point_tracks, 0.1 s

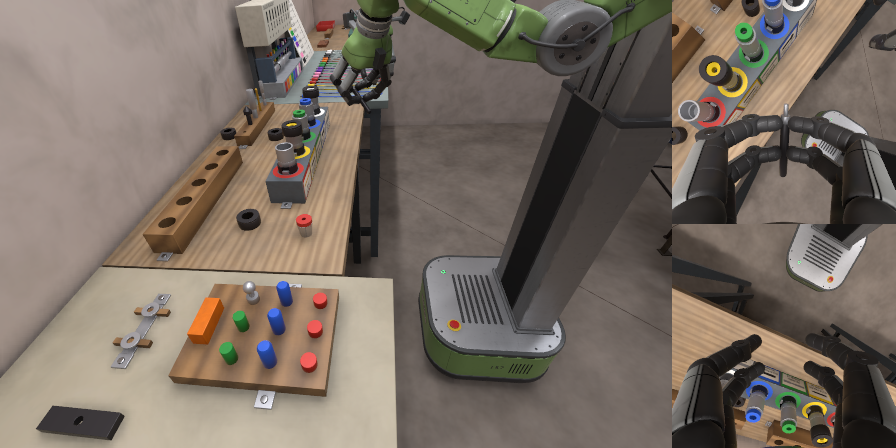R 105 -400 873, 8 76 64, 35 58 -73, 48, tips 18 -32 147, 18 32 147, -18 31 147, -18 -32 147. L 46 -277 711, -13 48 87, 89 -34 31, 4, tips 18 11 130, 18 -9 130, -18 -10 130, -18 11 130. Base. Camera 1304, -7 -77 -64
0: (374.3, 21.9, 0.796)
1: (368.8, 70.8, 0.898)
2: (379.9, 77.0, 0.848)
3: (0.018, -0.032, 0.147)
4: (0.018, 0.032, 0.147)
5: (-0.018, 0.031, 0.147)
6: (-0.018, -0.032, 0.147)
10: (367.7, 43.8, 0.607)
11: (360.7, 95.1, 0.715)
12: (351.0, 97.5, 0.707)
13: (0.018, 0.011, 0.130)
14: (0.018, -0.009, 0.130)
15: (-0.018, -0.010, 0.130)
16: (-0.018, 0.011, 0.130)
base: (0.000, 0.000, 0.000)

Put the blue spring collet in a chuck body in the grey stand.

0: (364.3, 20.9, 0.786)
1: (358.0, 70.7, 0.887)
2: (371.8, 76.4, 0.840)
5: (-0.018, 0.032, 0.147)
10: (356.1, 46.7, 0.607)
11: (345.0, 91.1, 0.720)
12: (337.1, 93.1, 0.714)
13: (0.018, 0.010, 0.130)
14: (0.018, -0.006, 0.129)
15: (-0.018, -0.005, 0.128)
16: (-0.018, 0.005, 0.127)
